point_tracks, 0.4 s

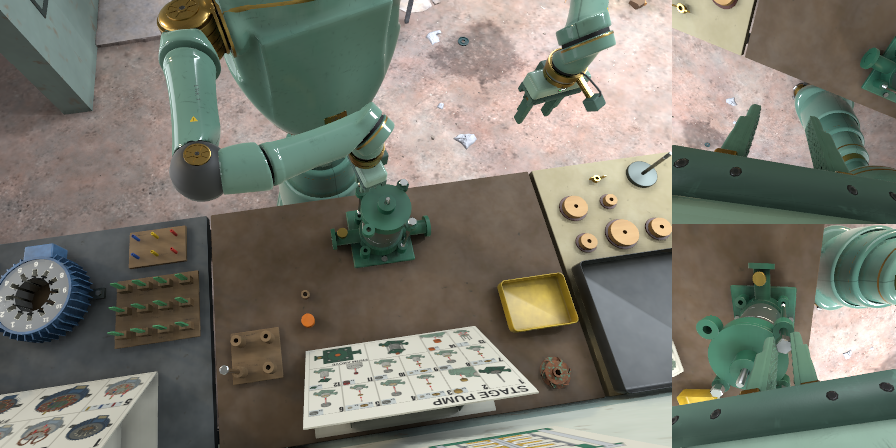R 58 -91 935, 1 36 93, -39 -86 33, 16. L 418 -235 900, 2 35 94, -96 28 -8, 52. Base. Camera 1078, -2 -36 -93
0: (364.3, 154.1, 0.823)
1: (364.9, 188.5, 0.929)
2: (358.1, 174.9, 0.941)
10: (559.0, 73.5, 0.788)
11: (516.7, 116.4, 0.897)
12: (547.8, 107.8, 0.903)
base: (0.000, 0.000, 0.000)

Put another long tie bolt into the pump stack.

0: (363.8, 159.7, 0.842)
1: (363.1, 189.7, 0.951)
2: (359.4, 182.3, 0.958)
10: (558.9, 73.5, 0.788)
11: (516.6, 116.4, 0.897)
12: (547.7, 107.8, 0.903)
